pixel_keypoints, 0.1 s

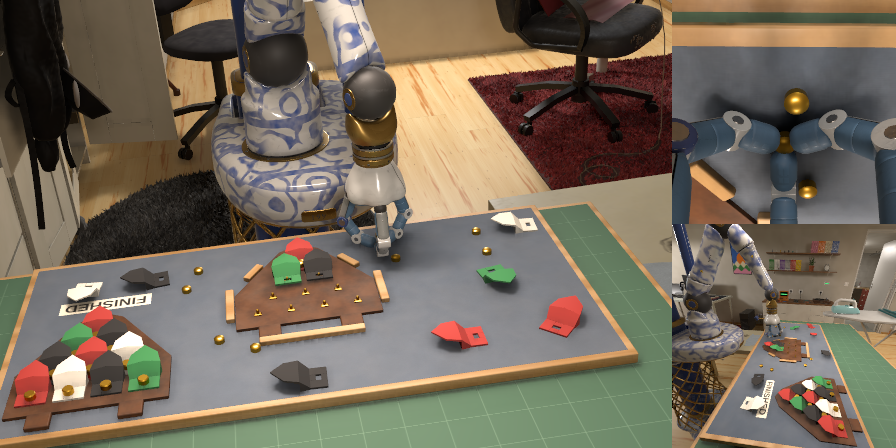R 66 37 1350, 8 87 48, 92 12 -37, 9, tips 0 -12 131, 11 7 131, -10 6 131. Base. Camera 707, -8 -87 -49

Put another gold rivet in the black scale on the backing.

R537423497535527496547530498t500513490i482489485m518489484 B500500500
